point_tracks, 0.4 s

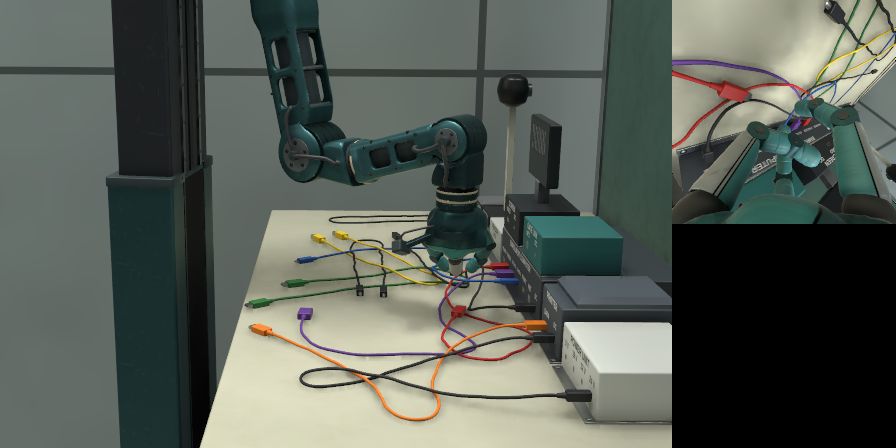R 192 74 1511, 12 60 79, 14 -80 59, 34, tips 0 30 106, 20 12 153, -20 11 152. Base. Camera 480, 1 -97 -23
0: (455.6, 224.1, 1.417)
1: (455.8, 284.3, 1.496)
2: (458.0, 256.0, 1.527)
3: (0.000, 0.030, 0.106)
4: (0.020, 0.012, 0.153)
5: (-0.020, 0.011, 0.152)
base: (0.000, 0.000, 0.000)

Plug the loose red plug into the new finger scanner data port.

0: (451.0, 242.3, 1.379)
1: (455.4, 303.5, 1.456)
2: (461.1, 274.5, 1.487)
base: (0.000, 0.000, -0.001)
